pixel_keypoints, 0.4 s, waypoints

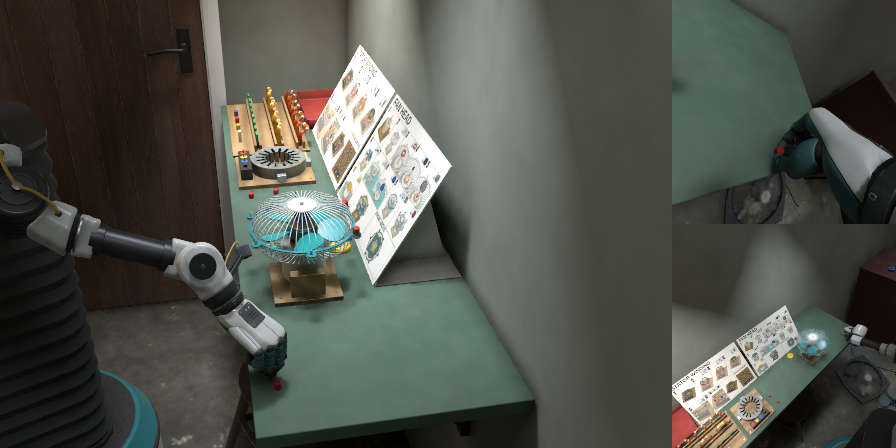R -121 251 1231, 1 86 50, 90 21 -38, 2, tips 15 34 124, 16 58 125, 6 44 73, -10 40 65, -21 39 59. Base. Camera 848, -1 -87 -50

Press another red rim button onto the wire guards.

R426617493425698492434702493t501511496i501489496m500500496r500500496l501500496 B500500500
